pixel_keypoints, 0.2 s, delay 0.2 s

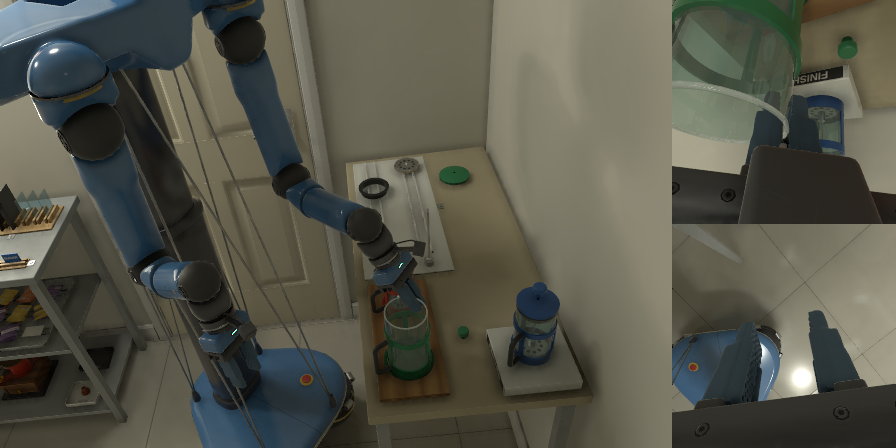R -178 294 1134, 31 85 42, -48 52 -70, 39. L 181 179 1287, 54 79 28, 55 -58 60, 9. Base. Camera 1136, -12 -77 -63

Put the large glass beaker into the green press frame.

R386649500 L552555500584608504574627496 B500500500
